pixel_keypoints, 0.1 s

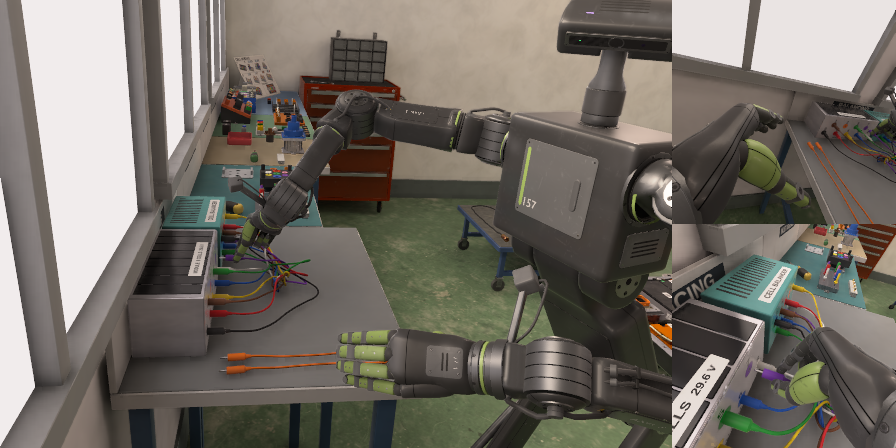R -215 67 1219, -50 82 27, -10 -37 93, 1, tips 16 34 125, 16 57 126, 6 45 63, -10 43 56, -22 42 51. L 66 164 729, -38 19 91, 92 18 34, 96, tips 15 12 123, 21 -106 124, 4 -106 125, -13 -107 122, -28 -104 102. Base. Camera 602, 6 -93 -36

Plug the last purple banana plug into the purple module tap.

R426477500402546502402542497t502511497i502488496m500500500r500500500l500500500 L597684500586689500509676500 B500500500
